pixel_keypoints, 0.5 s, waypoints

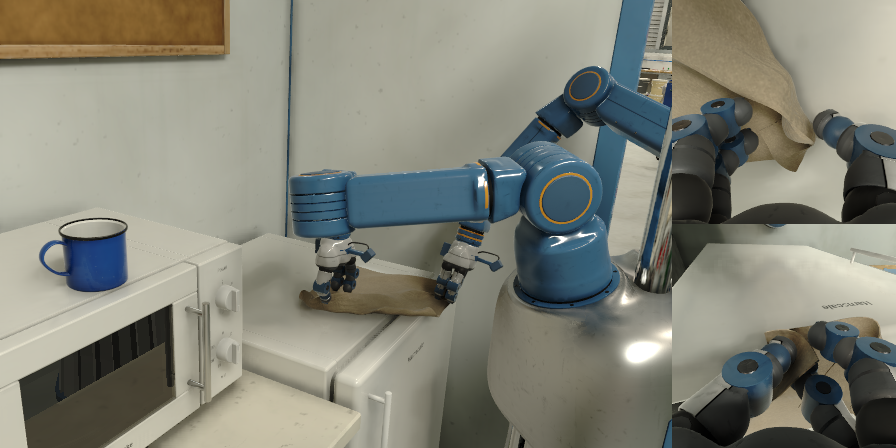R 258 152 1373, -31 94 10, -45 -6 -89, 0, tips 0 -2 115, 15 27 117, -18 13 121. L -4 134 1278, -4 95 30, -49 24 -84, 45, tips 0 34 116, 15 -33 117, -15 -33 118. Camera 1426, 5 -95 -31

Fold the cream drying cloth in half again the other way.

R630524500t500501500i500500500m503493498 L501480497491569495508554499t500500500i500499500m500498500
